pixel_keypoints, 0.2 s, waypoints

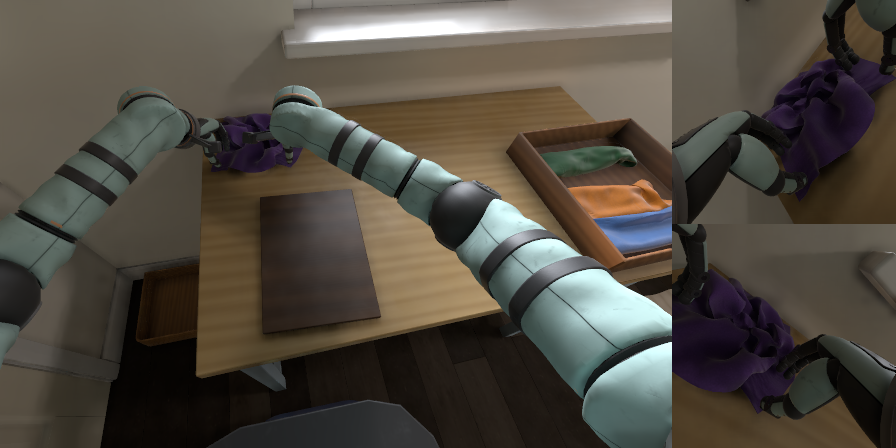R -101 -162 660, -15 50 86, -2 -87 50, 34, tips 13 16 105, 18 63 105, 3 63 105. L -248 -149 643, 2 50 86, -8 86 -50, 34, tips 13 -16 104, 18 -63 106, 3 -63 105. Base. Camera 492, 5 -54 -84

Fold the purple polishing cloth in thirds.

R455324506453406503454376507t500500500i500500500m500500500 L362329508382411509388386504t500500500i500500500m500500500 B500500500
